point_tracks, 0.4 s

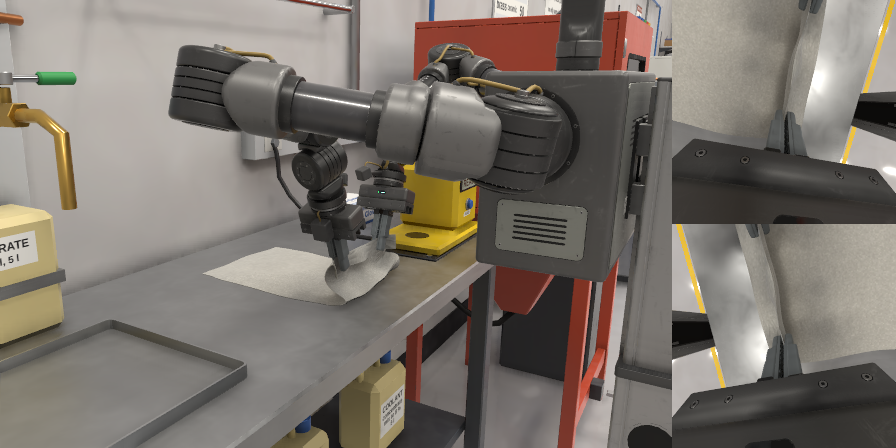R 88 43 1242, -18 98 -6, -85 -12 51, 3. L 10 73 1118, 18 84 51, 85 12 -51, 3. Camera 405, 0 -97 -24
0: (386.9, 187.1, 1.249)
1: (381.9, 244.2, 1.236)
2: (372.2, 242.7, 1.247)
10: (328.3, 207.1, 1.057)
11: (345.4, 262.8, 1.112)
12: (335.0, 260.9, 1.124)

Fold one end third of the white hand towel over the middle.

0: (361.3, 200.6, 1.285)
1: (355.4, 256.1, 1.273)
2: (347.3, 254.7, 1.283)
10: (300.1, 222.4, 1.093)
11: (317.2, 275.5, 1.149)
12: (308.6, 273.8, 1.159)
